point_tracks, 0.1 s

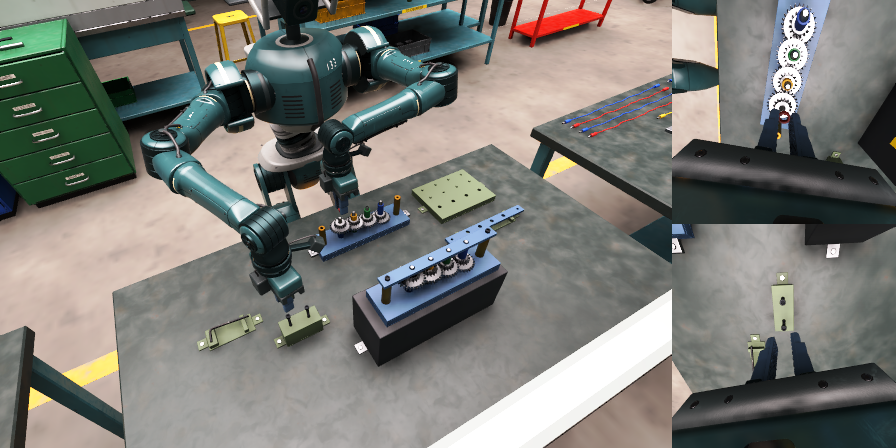R -104 155 736, 5 70 72, 61 55 -57, 20. L 14 -45 937, 7 69 72, 44 63 -64, 16. Base. Camera 779, -6 -69 -72
0: (273.0, 263.0, 0.650)
1: (278.1, 293.1, 0.747)
2: (288.6, 306.3, 0.724)
10: (337.2, 168.6, 0.851)
11: (343.6, 209.9, 0.926)
12: (337.4, 201.6, 0.949)
base: (0.000, 0.000, 0.000)

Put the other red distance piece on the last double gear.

0: (273.3, 262.6, 0.650)
1: (278.4, 292.8, 0.747)
2: (288.9, 306.0, 0.724)
10: (334.9, 172.5, 0.857)
11: (340.0, 211.4, 0.937)
12: (336.5, 206.8, 0.949)
